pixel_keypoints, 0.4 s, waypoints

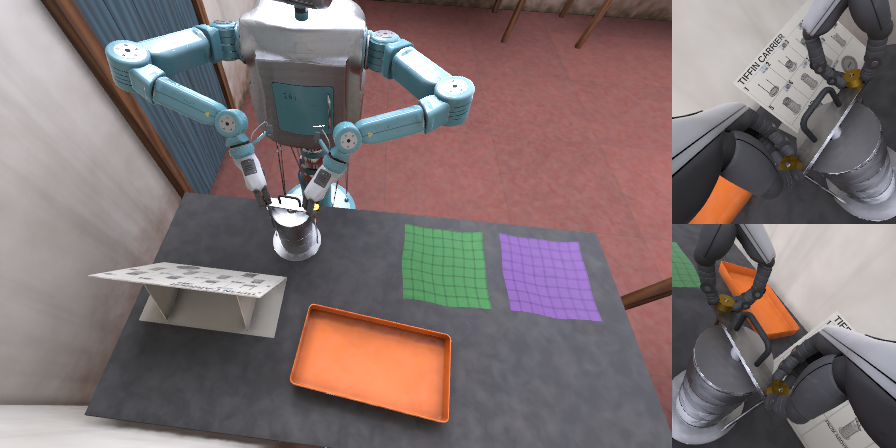R -205 -77 897, 9 53 84, 29 80 -53, 17, tips 15 31 124, 21 62 125, 4 63 125. L -62 -53 884, -11 49 86, 53 -71 47, 17, tips 16 -32 123, 22 -63 125, 4 -64 125. Base. Camera 965, 2 -51 -86

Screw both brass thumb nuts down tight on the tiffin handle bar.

R416419499430456494428464504t503522492i499489497m500493497 L480433501481470495474473508t500482493i499512496m500506498 B500500500
